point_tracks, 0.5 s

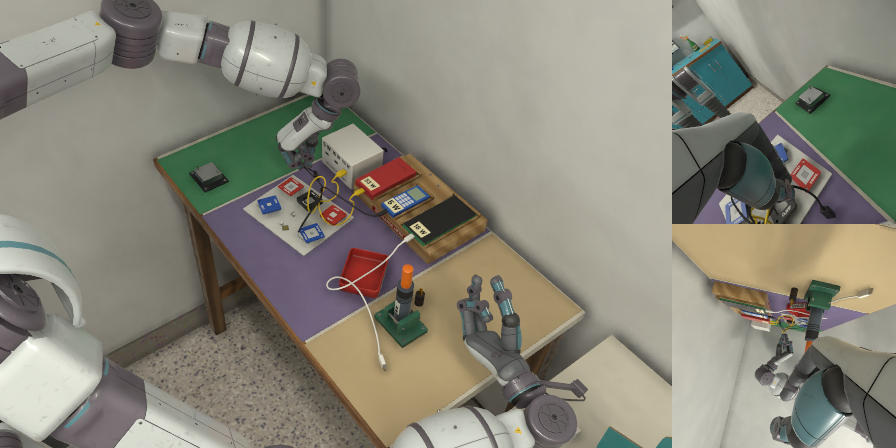R 267 110 1235, -10 -99 -3, -58 4 81, 12, tips 21 35 153, 23 81 155, 9 55 93. L -78 -146 1672, 12 58 80, 92 -36 13, 0, tips 21 -49 154, 25 -67 156, 9 -56 79. Base. Camera 1234, 1 -68 -74
0: (492.2, 352.4, 1.238)
1: (492.7, 285.6, 1.222)
2: (478.8, 285.0, 1.248)
3: (0.021, 0.035, 0.153)
4: (0.023, 0.081, 0.155)
5: (0.009, 0.055, 0.093)
10: (294.3, 127.2, 1.576)
11: (306.4, 160.5, 1.673)
12: (298.7, 163.4, 1.671)
13: (0.021, -0.049, 0.154)
14: (0.025, -0.067, 0.156)
15: (0.009, -0.056, 0.079)
base: (0.000, 0.000, 0.000)

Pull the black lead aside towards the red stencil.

4: (0.023, 0.082, 0.155)
5: (0.009, 0.055, 0.092)
10: (288.0, 111.3, 1.597)
11: (300.5, 145.3, 1.694)
12: (292.7, 148.0, 1.692)
13: (0.023, -0.070, 0.147)
14: (0.027, -0.048, 0.149)
